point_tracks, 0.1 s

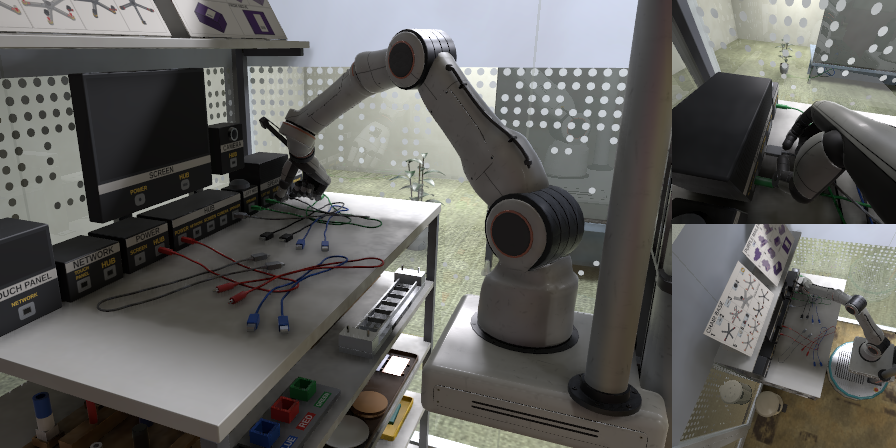R -136 -64 1552, -43 78 46, 55 -18 82, 3, tips 24 50 154, 25 86 156, 9 62 100, -14 59 87, -31 57 81. Base. Camera 415, -1 -95 -30
0: (303.5, 164.6, 1.497)
1: (283.7, 200.7, 1.543)
2: (288.8, 199.5, 1.561)
3: (0.024, 0.050, 0.154)
4: (0.025, 0.086, 0.156)
5: (0.009, 0.062, 0.100)
6: (-0.014, 0.059, 0.087)
7: (-0.031, 0.057, 0.081)
base: (0.000, 0.000, 0.000)

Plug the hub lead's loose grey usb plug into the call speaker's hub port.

0: (303.8, 165.6, 1.497)
1: (283.3, 202.0, 1.539)
2: (290.8, 200.2, 1.566)
3: (0.025, 0.041, 0.155)
4: (0.024, 0.091, 0.157)
5: (0.009, 0.062, 0.103)
6: (-0.014, 0.059, 0.090)
7: (-0.030, 0.056, 0.083)
